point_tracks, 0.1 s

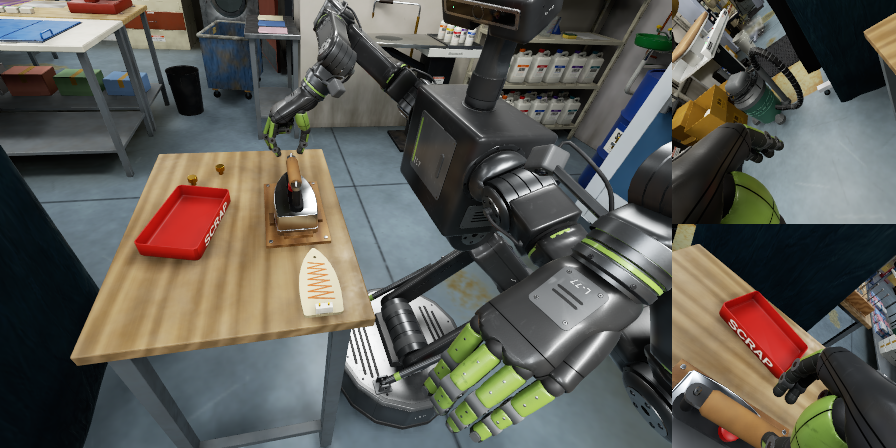R -112 -176 767, -7 75 65, -98 7 -19, 36, tips 15 21 124, 24 72 126, 6 72 125, -10 40 66, -22 39 60. L 145 141 324, -7 76 65, 89 -24 38, 96, tips 15 12 123, 21 -106 124, 4 -106 125, -13 -107 122, -28 -104 102. Base. Camera 1406, 6 -76 -65
0: (286.4, 96.8, 0.689)
1: (299.5, 147.8, 0.773)
2: (275.6, 148.5, 0.762)
3: (0.015, 0.021, 0.124)
4: (0.024, 0.072, 0.126)
5: (0.006, 0.072, 0.125)
6: (-0.010, 0.040, 0.066)
7: (-0.022, 0.039, 0.060)
10: (538.8, 289.4, 0.246)
11: (520.1, 342.4, 0.346)
12: (435.7, 390.4, 0.301)
13: (0.015, 0.012, 0.123)
14: (0.021, -0.106, 0.124)
15: (0.004, -0.106, 0.125)
16: (-0.013, -0.107, 0.122)
17: (-0.028, -0.104, 0.102)
base: (0.000, 0.000, 0.000)

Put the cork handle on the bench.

0: (290.8, 100.4, 0.691)
1: (303.8, 150.9, 0.775)
2: (279.9, 151.7, 0.764)
3: (0.014, 0.021, 0.124)
5: (0.006, 0.073, 0.125)
7: (-0.021, 0.039, 0.059)
10: (538.6, 289.0, 0.246)
11: (520.0, 342.1, 0.346)
12: (435.5, 390.1, 0.301)
